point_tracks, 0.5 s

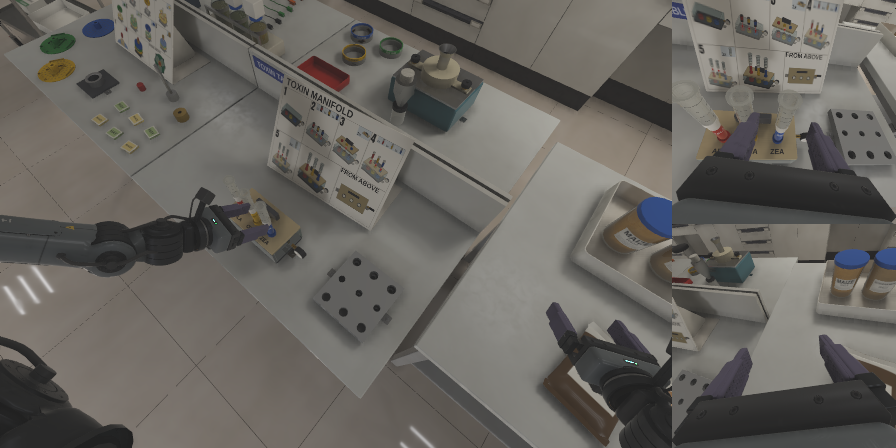R 441 172 538, 24 -43 87, 96 26 -14, 94. L -197 -11 724, 61 -22 76, 66 66 -34, 67. Base. Head 29 63. Camera 837, 0 -46 -89
0: (623.9, 380.1, 0.434)
1: (550.5, 310.7, 0.546)
2: (619.3, 330.4, 0.530)
10: (205.1, 230.4, 0.632)
11: (263.0, 230.8, 0.709)
12: (242.1, 206.7, 0.739)
base: (0.000, 0.000, 0.000)
head: (0.514, 1.097)

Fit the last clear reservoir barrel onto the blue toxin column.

0: (623.8, 380.3, 0.434)
1: (550.4, 310.8, 0.546)
2: (619.3, 330.6, 0.530)
10: (169.6, 248.8, 0.596)
11: (238.0, 251.4, 0.668)
12: (210.8, 217.2, 0.707)
head: (0.516, 1.097)
